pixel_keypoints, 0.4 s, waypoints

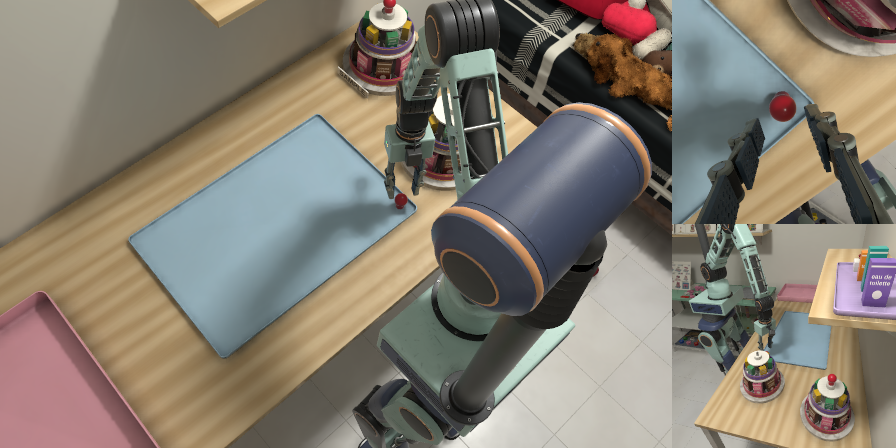R 156 -84 1531, 0 60 80, 98 -14 11, 46. Base. Camera 1374, 2 -49 -87

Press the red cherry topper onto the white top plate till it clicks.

R568407524551460523578454523
